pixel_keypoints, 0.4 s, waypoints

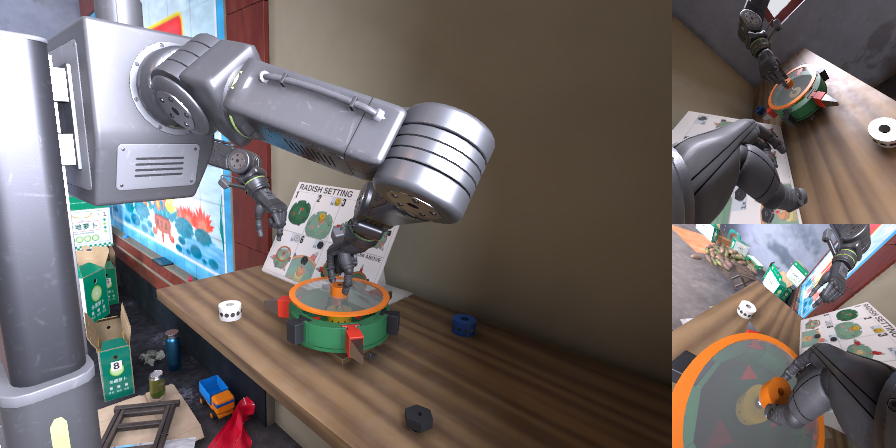R 7 122 793, -3 98 21, -52 -20 83, 19, tips 13 17 104, 13 59 105, 6 38 52, -9 36 47, -18 35 43. L -167 28 1008, -2 98 21, -83 -13 55, 33, tips 13 -8 104, 13 -70 105, 5 -36 62, -8 -34 55, -18 -33 50. Base. Camera 407, 2 -98 -21

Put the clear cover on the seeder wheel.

R504508501506598510499592493t501517496i502485496m500500500r500499500l500500500 L433445500427513498440517502t500499500i500500500m500500499r500500500l500500499 B500500500
